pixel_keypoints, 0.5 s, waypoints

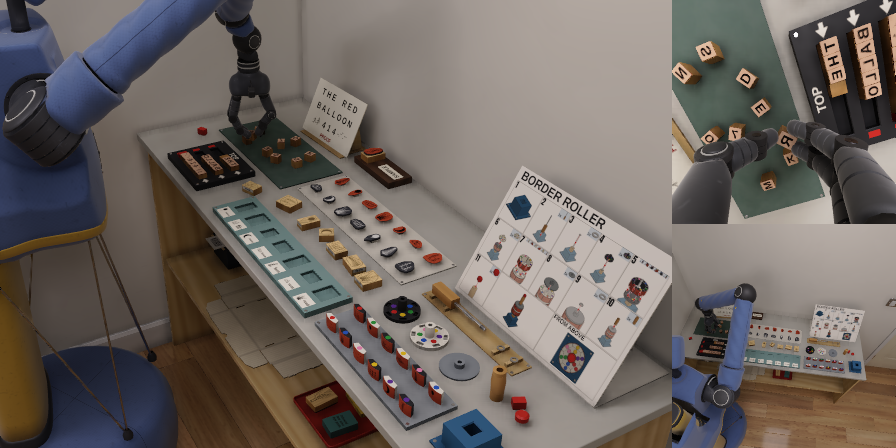R -235 -265 2356, 0 86 52, -99 6 -9, 13, tips 0 -19 176, 15 13 176, -15 21 178. Base. Camera 1065, 0 -85 -52

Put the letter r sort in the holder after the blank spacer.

R384303492389362493383365489t500505498i500500500m500492498 B500500500
